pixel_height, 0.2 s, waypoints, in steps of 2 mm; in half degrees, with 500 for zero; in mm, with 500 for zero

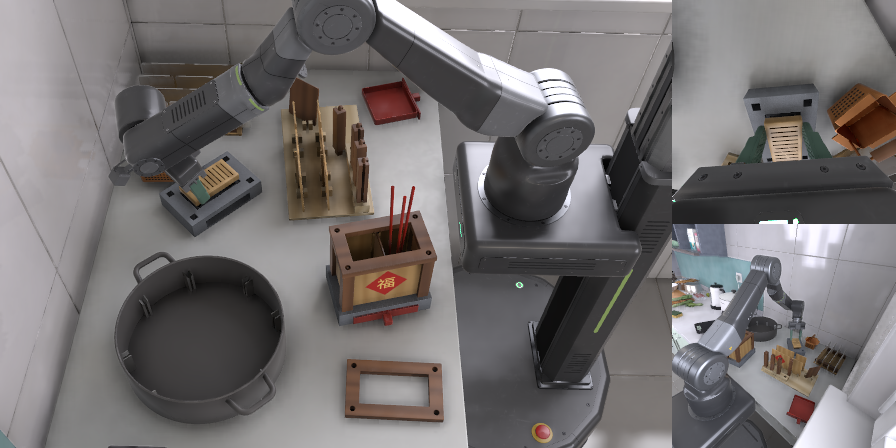R -246 1032 874, 19 96 18, -68 0 73, 51. Camera 1893, 1 79 61, 100 -1 0

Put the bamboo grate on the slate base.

R193187429500500500490
